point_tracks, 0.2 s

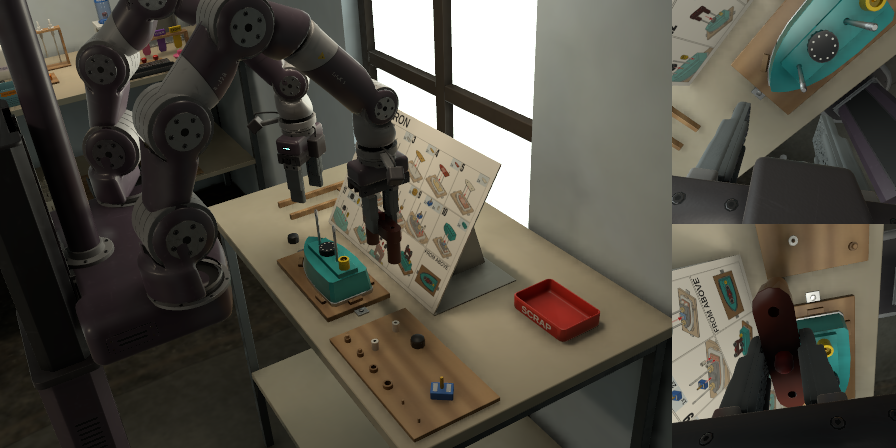R 80 -5 1287, 9 85 51, -88 31 -35, 28. L -57 -70 1430, 11 85 51, -47 50 -73, 58. Base. Camera 1664, -10 -86 -51
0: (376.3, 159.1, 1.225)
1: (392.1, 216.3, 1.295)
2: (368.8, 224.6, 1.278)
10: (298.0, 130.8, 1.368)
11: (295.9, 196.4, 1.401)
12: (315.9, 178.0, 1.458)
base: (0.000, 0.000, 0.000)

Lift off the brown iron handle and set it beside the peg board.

0: (398.8, 178.8, 1.207)
1: (407.5, 238.2, 1.272)
2: (397.7, 241.9, 1.265)
10: (306.3, 136.7, 1.344)
11: (298.9, 202.0, 1.383)
12: (328.2, 185.9, 1.427)
